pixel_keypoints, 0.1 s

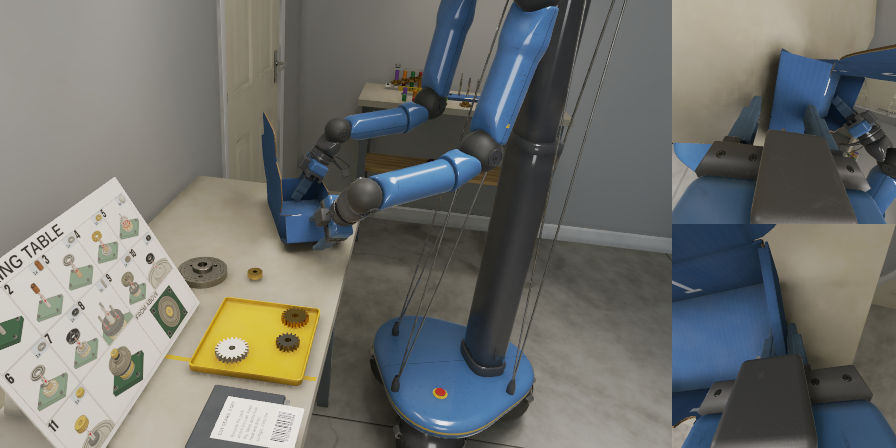R -116 -86 1575, -55 80 26, -25 -45 86, 13. L -44 21 1302, -46 35 81, -15 -94 32, 62. Base. Camera 666, 6 -89 -45

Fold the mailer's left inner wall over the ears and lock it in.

R481404500461457504459452497 L502484511478488508481524516 B500500500
